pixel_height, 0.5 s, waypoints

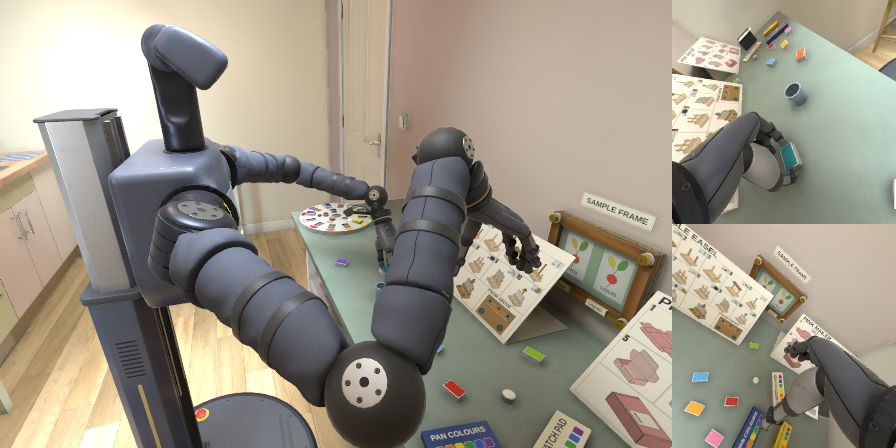R 241 313 528, 0 100 0, 97 0 24, 96, tips 15 -12 123, 21 106 124, 4 106 125, -13 107 122, -28 104 102. L 142 585 974, 0 100 0, -37 0 93, 22, tips 15 -20 124, 15 -70 125, 7 -44 74, -10 -40 65, -21 -39 59. Base. Camera 604, -1 41 91, 100 2 0

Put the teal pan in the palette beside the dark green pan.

R485264291 L383253055500480500483t501485497i502515497m500500495r500500495l500500495 B500500500
